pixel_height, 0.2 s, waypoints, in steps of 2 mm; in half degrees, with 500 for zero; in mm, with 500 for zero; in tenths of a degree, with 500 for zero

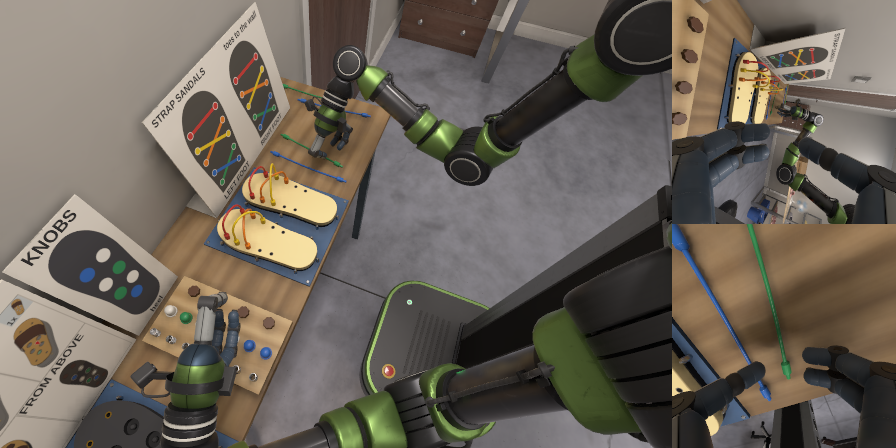R 7 733 633, 2 100 -6, 65 3 76, 35, tips 0 -27 129, 12 26 130, -12 26 130. L -150 522 156, 5 34 94, 3 -94 34, 27, tips 0 23 129, 12 -22 131, -12 -21 131. Base. Camera 1586, 3 87 49, 100 -3 0

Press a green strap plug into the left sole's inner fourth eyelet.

R330159415499504500491t500504500i500496500m500496500 L224302532t500500500i500500500m500499500 B500500500
